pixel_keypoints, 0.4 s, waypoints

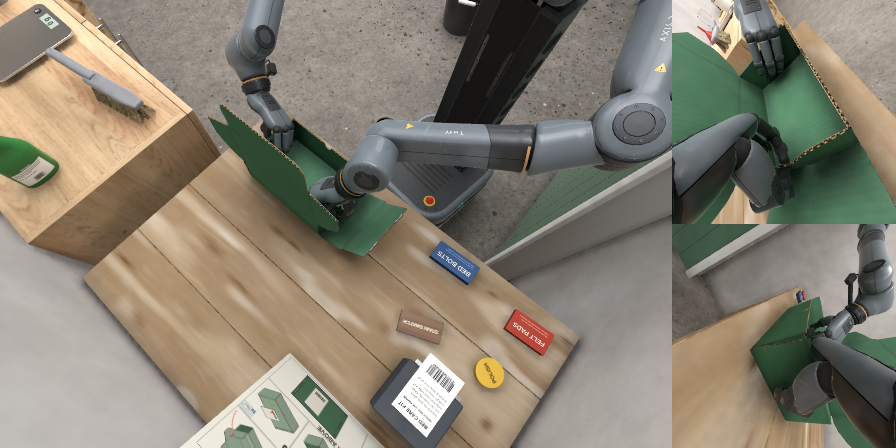R -155 -180 843, -26 74 62, 79 53 -31, 5, tips 17 40 122, 25 61 123, 6 61 124, -14 61 121. L -5 -24 771, 10 61 79, 89 30 -34, 0, tips 17 -31 107, 24 -47 106, 6 -45 63, -14 -43 56. Base. Camera 754, -2 -34 -94

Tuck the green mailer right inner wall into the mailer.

R446329524435394519440399522t501511496i500497499m500497499r500498500 L490431508501488507493484507t504483492i499510493m500500500r500500500
